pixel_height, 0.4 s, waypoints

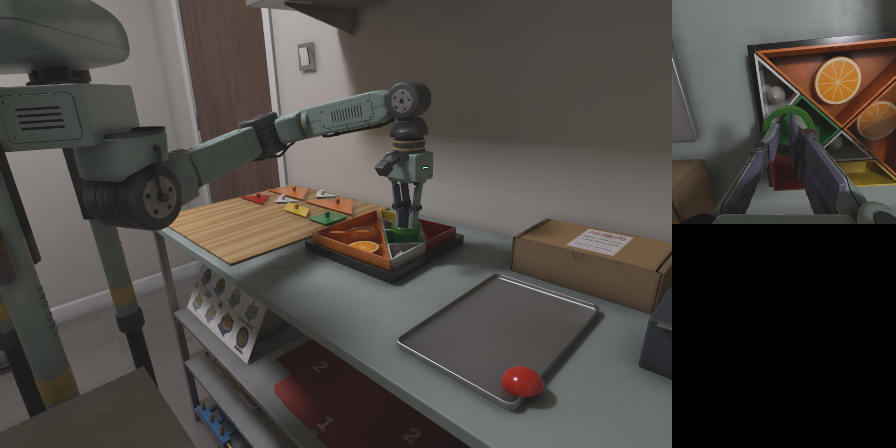R 139 277 784, 0 100 -1, -62 1 79, 14. Base. Camera 369, -2 33 94, 100 6 0

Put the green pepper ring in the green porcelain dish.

R404221080501501500501 B500500500
